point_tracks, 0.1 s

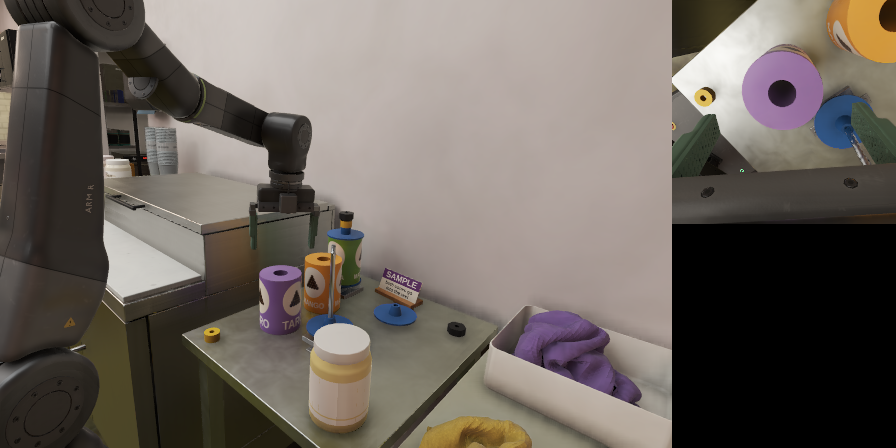R -111 39 783, -9 95 31, 96 0 29, 110. Base. Camera 438, 4 -97 -26
0: (285.2, 185.6, 0.746)
1: (250.6, 241.7, 0.764)
2: (312.3, 240.9, 0.801)
base: (0.000, 0.000, 0.000)

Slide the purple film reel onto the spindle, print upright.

0: (281.1, 200.1, 0.762)
1: (249.2, 256.0, 0.780)
2: (310.4, 253.9, 0.810)
